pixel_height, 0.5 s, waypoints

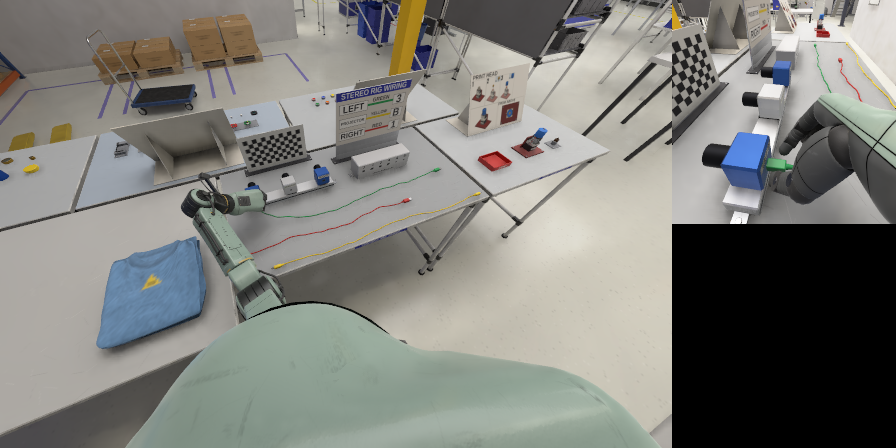R -322 675 601, -15 83 54, 97 2 25, 14, tips 18 33 148, 20 80 150, 9 53 80, -13 49 72. Base. Head -20 54. Camera 748, 0 81 59, 100 0 0

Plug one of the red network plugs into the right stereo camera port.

R254207101500470500501t502499501i500501500m500500509r500499507 B500500500
